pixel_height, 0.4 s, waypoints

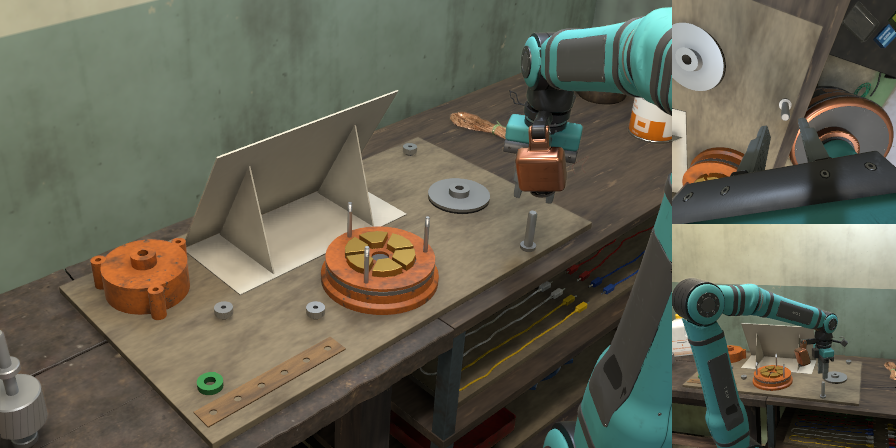R 323 716 1213, -1 100 0, 94 1 -34, 40. Camera 841, 0 54 84, 100 0 0

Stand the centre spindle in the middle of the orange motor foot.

R534195115499500499488
